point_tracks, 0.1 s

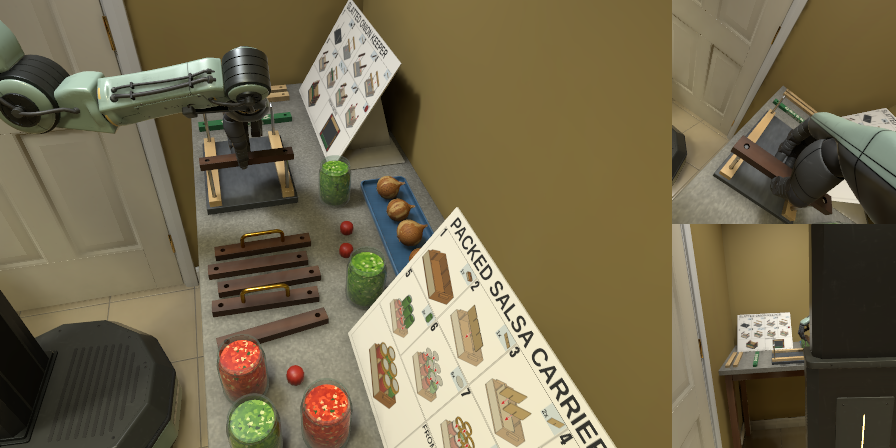R -194 -142 995, -3 73 68, -24 -66 71, 20, tips 19 36 148, 31 75 150, 8 76 149, -13 52 67. Base. Camera 711, 2 -73 -68
0: (234.2, 101.3, 0.913)
1: (241.8, 159.7, 0.980)
2: (239.9, 148.7, 1.009)
3: (0.019, 0.036, 0.148)
4: (0.031, 0.075, 0.150)
5: (0.008, 0.076, 0.149)
6: (-0.013, 0.052, 0.067)
base: (0.000, 0.000, 0.000)

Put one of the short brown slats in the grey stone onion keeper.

0: (234.4, 103.3, 0.916)
1: (241.4, 159.2, 0.988)
2: (240.7, 152.3, 1.006)
3: (0.021, 0.061, 0.140)
4: (0.029, 0.064, 0.146)
5: (0.007, 0.064, 0.145)
6: (-0.013, 0.051, 0.067)
